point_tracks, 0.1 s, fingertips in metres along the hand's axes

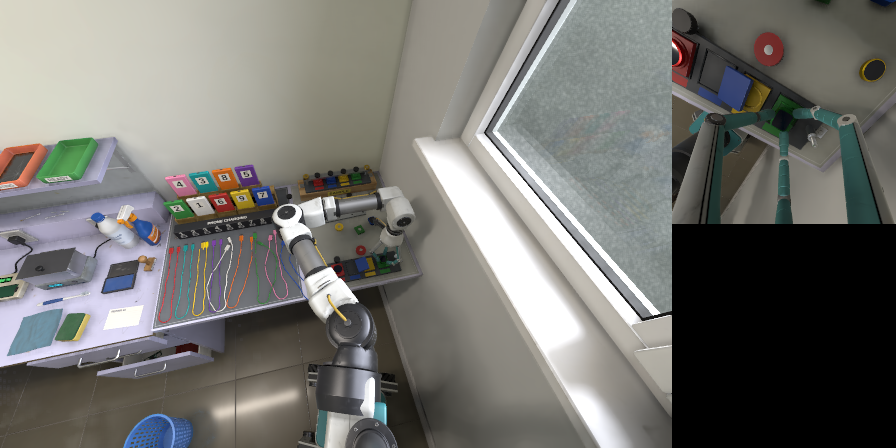R 197 142 1050, -4 60 80, 98 -15 16, 31, tips 0 -22 199, 19 11 199, -19 11 199. Base. Head -84 56. Camera 997, 0 -55 -83
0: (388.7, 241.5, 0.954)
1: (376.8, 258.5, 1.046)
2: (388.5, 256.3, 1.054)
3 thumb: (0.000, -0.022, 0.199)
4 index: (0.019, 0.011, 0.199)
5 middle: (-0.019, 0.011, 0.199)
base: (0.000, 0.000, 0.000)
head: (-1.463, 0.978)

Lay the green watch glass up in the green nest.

0: (388.5, 242.2, 0.960)
1: (378.4, 258.8, 1.052)
2: (386.7, 257.3, 1.058)
3 thumb: (0.000, -0.014, 0.197)
4 index: (0.009, 0.005, 0.196)
5 middle: (-0.009, 0.006, 0.195)
head: (-1.461, 0.978)
